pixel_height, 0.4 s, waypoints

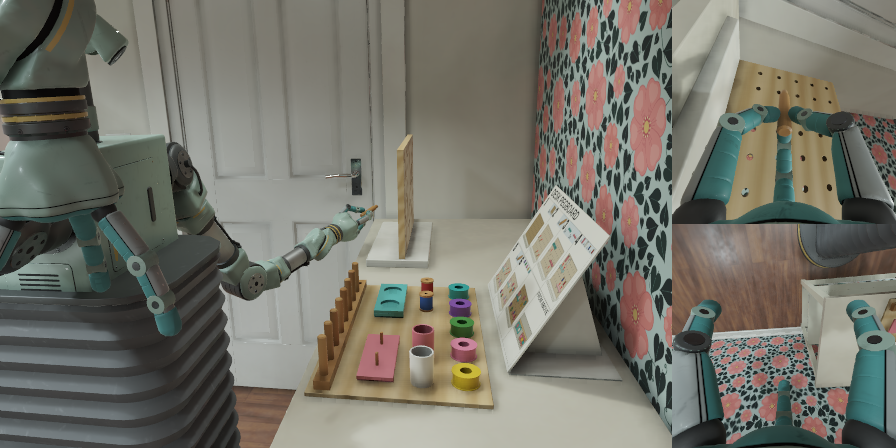R -223 179 408, 0 100 0, 71 0 70, 142, tips 0 -82 147, 71 41 147, -71 41 147. L 73 416 1625, 63 -16 76, -62 -69 37, 11, tips 0 14 145, 12 -7 145, -11 -6 145. Base. Camera 530, -1 26 96, 100 5 0

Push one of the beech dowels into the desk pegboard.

R083311351500500500500t500500500i500500500 L365220102527550516489t500493496i489506494m510505495 B500500500
